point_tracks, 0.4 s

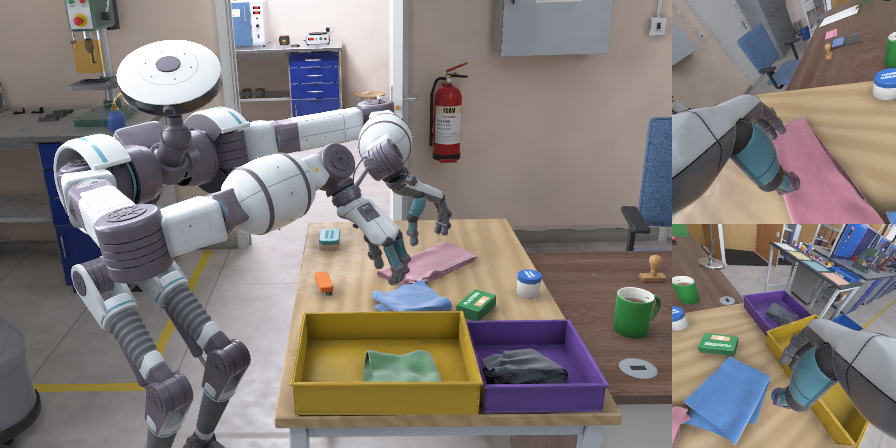R 113 95 1425, 20 83 52, 55 35 -76, 46, tips 21 25 153, 30 91 154, 6 91 154. L 243 25 1725, 10 94 32, -80 27 -54, 79, tips 21 -8 153, 30 -108 155, 6 -108 154. Base. Camera 757, -3 -93 -37
0: (377.9, 220.6, 1.363)
1: (377.9, 260.7, 1.451)
2: (396.4, 272.8, 1.400)
3: (0.021, 0.025, 0.153)
4: (0.030, 0.091, 0.154)
5: (0.006, 0.091, 0.154)
10: (424.8, 188.6, 1.687)
11: (413.6, 237.8, 1.698)
12: (440.9, 227.4, 1.752)
13: (0.021, -0.008, 0.153)
14: (0.030, -0.108, 0.155)
15: (0.006, -0.108, 0.154)
base: (0.000, 0.000, 0.000)

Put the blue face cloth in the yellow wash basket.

0: (376.7, 221.7, 1.360)
1: (377.0, 261.5, 1.448)
2: (395.1, 274.0, 1.398)
3: (0.022, 0.025, 0.153)
4: (0.031, 0.091, 0.154)
5: (0.006, 0.091, 0.155)
10: (422.5, 192.9, 1.685)
11: (412.4, 242.3, 1.695)
12: (436.7, 230.7, 1.756)
